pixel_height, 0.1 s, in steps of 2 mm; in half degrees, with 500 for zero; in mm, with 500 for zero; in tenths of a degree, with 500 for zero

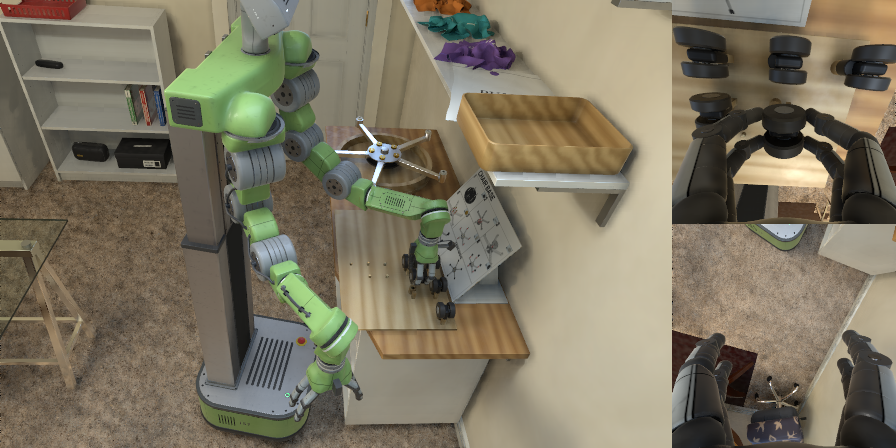R 48 1004 555, 0 100 0, 93 0 37, 126, tips 18 -74 147, 18 74 147, -18 74 147, -18 -74 147. L 340 1086 1035, 0 100 0, 10 0 -100, 42, tips 19 29 146, 18 -29 146, -18 -29 146, -18 29 146. Base. Camera 1978, 5 65 76, 100 -7 0

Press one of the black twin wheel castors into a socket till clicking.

R325398487 L421260468501490501485t500466485i500548474m500547475r500453475 B500500500
